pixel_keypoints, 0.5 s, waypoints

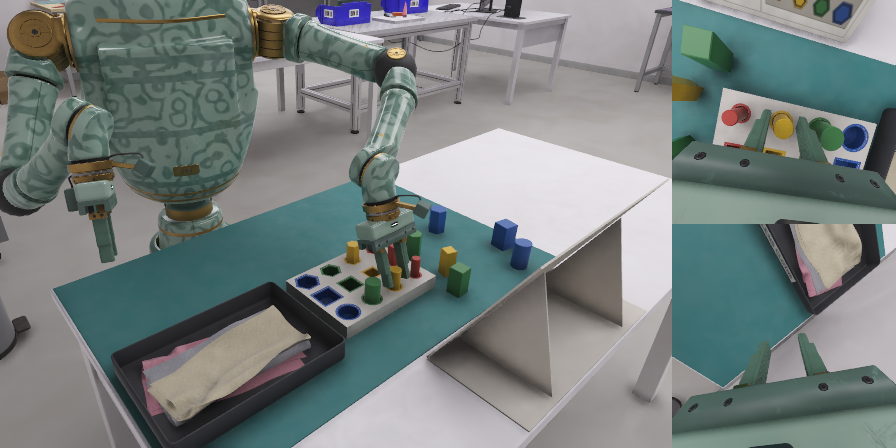R -381 47 846, 11 98 19, 32 14 -94, 39. L 114 100 966, 22 95 24, -75 32 -59, 36. Base. Camera 1367, 1 -87 -49

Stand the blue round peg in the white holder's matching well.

R259435499275535500272546500 L547474490549572489569556490 B500500500
